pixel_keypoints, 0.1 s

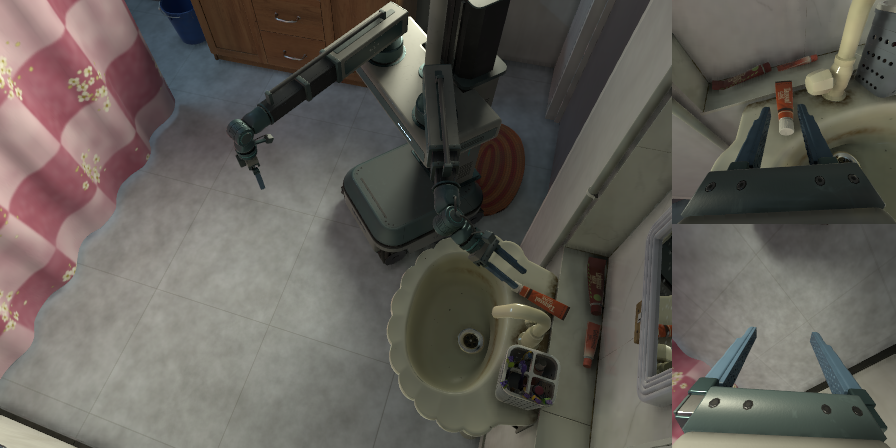R -274 -165 1728, 9 48 87, 43 77 -47, 80. L 484 142 1322, 78 63 5, -57 74 -35, 39. Camera 2167, -8 -49 -87

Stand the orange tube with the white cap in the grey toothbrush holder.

R413397500416413500426444500 L647540502674594508684569507
